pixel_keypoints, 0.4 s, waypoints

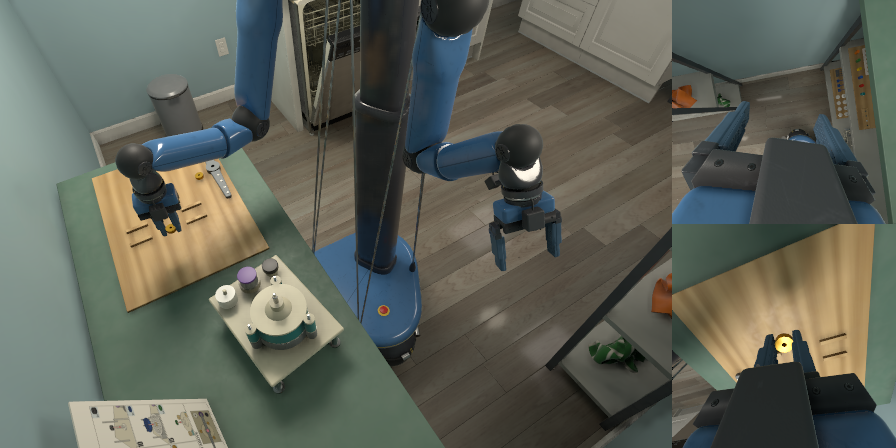R -417 8 1071, 3 63 78, -93 30 -21, 25. L 371 61 825, 25 87 42, -96 26 2, 94. Base. Camera 930, -4 -63 -78

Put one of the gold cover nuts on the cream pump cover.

R342493400365538411352550403 L684463500 B500500500
